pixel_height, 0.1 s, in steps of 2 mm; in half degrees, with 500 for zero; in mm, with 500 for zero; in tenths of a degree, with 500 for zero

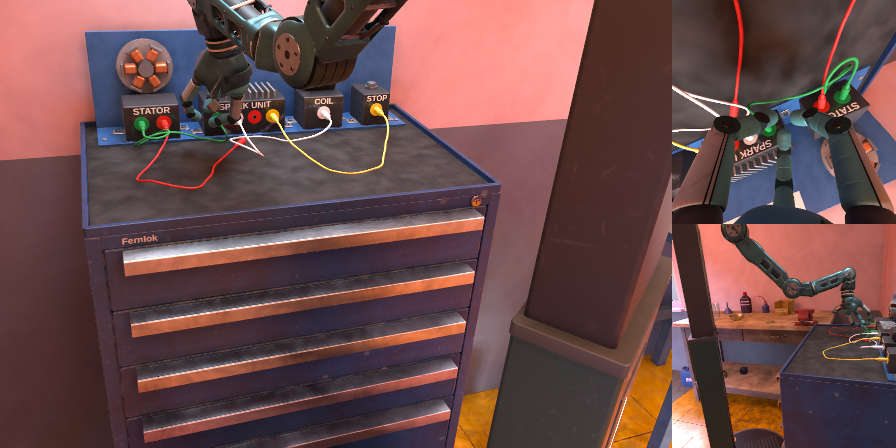R -215 386 1140, -36 82 45, -78 -53 35, 18, tips 0 -17 152, 15 9 152, -15 9 152. Base. Camera 1418, 2 47 88, 100 -5 0

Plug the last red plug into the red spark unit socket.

R204116514506470481501i500500500m500500500 B500500500
